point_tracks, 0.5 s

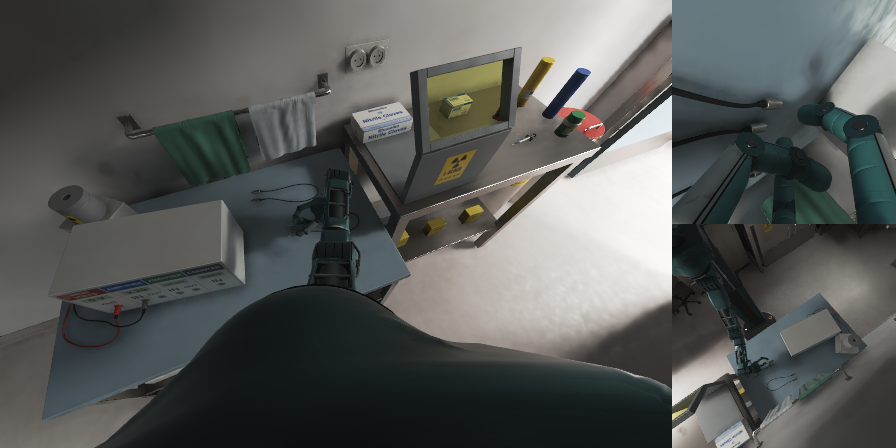R -123 12 861, -74 50 45, -62 -25 -74, 35, tips 0 30 107, 20 12 153, -21 12 153. Base. Camera 793, 0 -51 -86
0: (324.3, 208.0, 0.808)
1: (304.7, 228.5, 0.882)
2: (293.1, 224.6, 0.841)
3: (0.000, 0.030, 0.107)
4: (0.020, 0.012, 0.153)
5: (-0.021, 0.012, 0.153)
base: (0.000, 0.000, 0.000)

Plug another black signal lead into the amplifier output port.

0: (324.8, 207.8, 0.808)
1: (305.2, 228.7, 0.880)
2: (293.7, 225.1, 0.839)
